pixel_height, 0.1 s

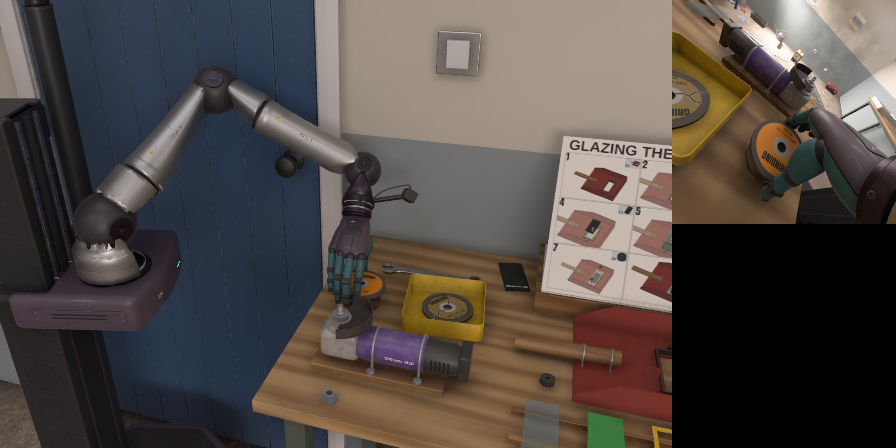R 32 695 1043, -2 99 -13, -21 -13 -97, 96, tips 15 -15 122, 21 103 125, 4 107 125, -12 107 121, -28 100 105. Base. Camera 735, -1 47 88, 100 2 0

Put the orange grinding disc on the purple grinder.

R357285040500500500498t500501501i500495500m500487500r500488500l500493503 B500500500
